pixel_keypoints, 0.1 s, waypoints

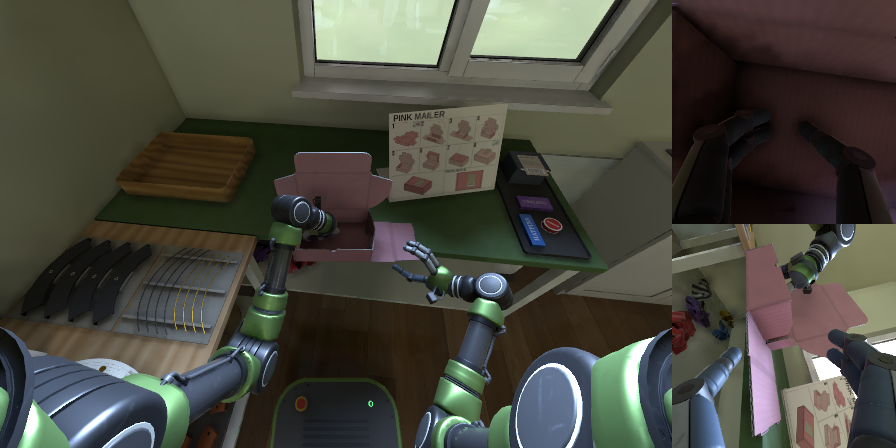R 198 100 736, -81 -50 29, 14 -65 -75, 95, tips 0 -57 146, 12 56 147, -12 55 147. L -51 38 813, -7 31 95, 100 -1 8, 29, tips 0 24 146, 12 -23 147, -12 -21 146. Base. Head 0 52. Camera 687, 0 -61 -79

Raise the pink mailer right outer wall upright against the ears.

R600590503557570511570534508t500499500i500501500m500500500 L484502508493518508475518507t500503501i500500500m500497502 B500500500 E501501
